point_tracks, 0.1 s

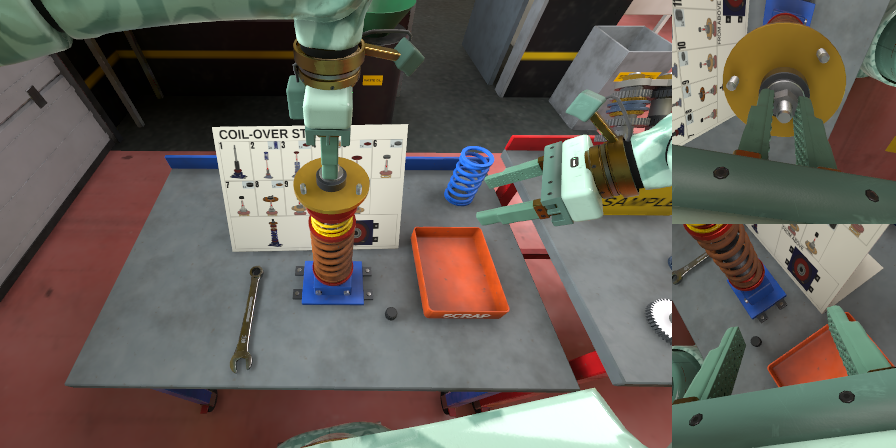R 233 -39 443, -64 18 75, 42 -73 54, 70. L -8 -83 406, -1 60 80, -2 80 -60, 18. Base. Head -10 53. Camera 645, 0 -60 -80
0: (594.2, 172.4, 0.353)
1: (486.0, 218.8, 0.419)
2: (494.5, 177.7, 0.467)
10: (328.5, 74.9, 0.310)
11: (328.9, 172.1, 0.395)
12: (329.9, 153.1, 0.418)
base: (0.000, 0.000, 0.000)
head: (-0.176, 0.924)

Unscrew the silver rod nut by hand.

0: (594.3, 172.2, 0.354)
1: (486.2, 218.6, 0.419)
2: (494.7, 177.6, 0.468)
10: (330.5, 74.1, 0.310)
11: (334.4, 166.0, 0.401)
12: (327.6, 157.1, 0.412)
head: (-0.173, 0.926)
